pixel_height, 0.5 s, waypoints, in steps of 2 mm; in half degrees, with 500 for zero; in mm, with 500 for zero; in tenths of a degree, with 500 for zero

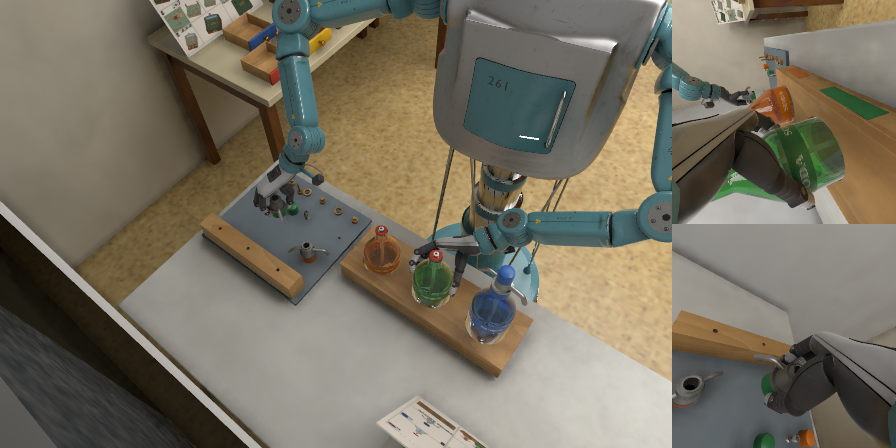R -244 1010 773, -2 100 0, -96 -2 -29, 34, tips 16 22 124, 24 70 126, 6 71 125. L 136 1044 562, -52 57 -63, 77 0 -64, 87, tips 15 6 125, 21 -97 125, 4 -96 125. Base. Camera 1896, -7 82 57, 100 9 0

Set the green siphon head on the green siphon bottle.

R334217476500434500485t502526492i498487497m500488496 L432278426500500500485t500473502i500521501m500511500 B500500500
